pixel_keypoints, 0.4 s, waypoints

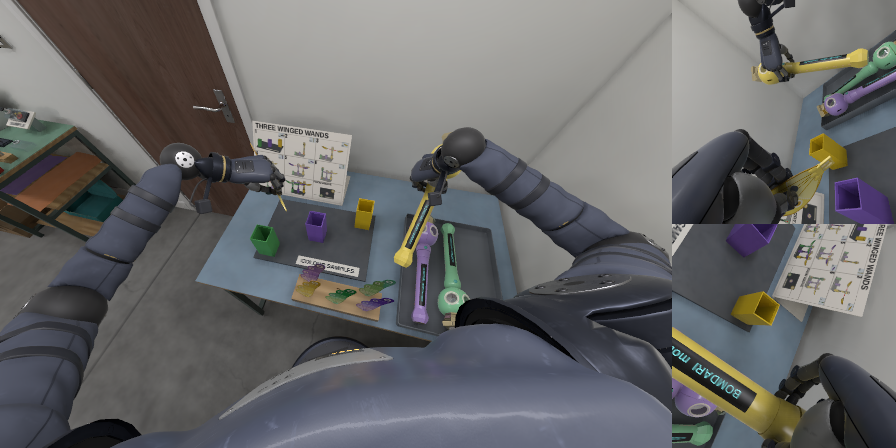R 275 -101 640, 59 31 75, -69 -29 66, 37, tips 15 18 124, 23 69 125, 6 72 125, -10 42 56, -22 42 51. L -166 -91 619, 23 28 93, -94 32 14, 0, tips 16 -42 124, 22 -53 126, 4 -51 123, -12 -47 122, -28 -50 109. Base. Head -16 57. Camera 809, 0 -54 -84

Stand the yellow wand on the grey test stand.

R541404463573419468560412451t503538488i498480494m500480493r500499501l500500500 L414416500436451500443447500t501471485i497525487m501506497r501506497l500499500 B500500500
